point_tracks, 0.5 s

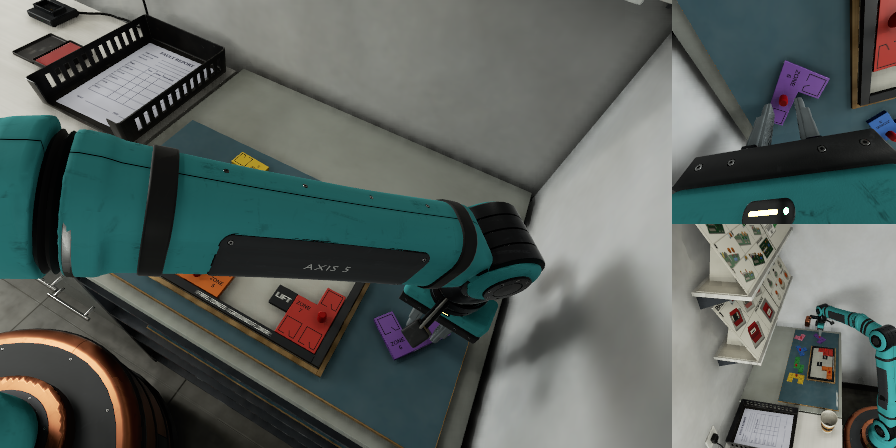R 136 156 585, -11 57 81, -84 -49 23, 30. Camera 614, 11 -57 -81
0: (452.8, 292.0, 0.487)
1: (439.0, 335.0, 0.579)
2: (409.8, 316.8, 0.590)

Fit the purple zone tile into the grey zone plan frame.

0: (451.7, 295.4, 0.495)
1: (438.5, 337.1, 0.587)
2: (409.6, 319.4, 0.598)
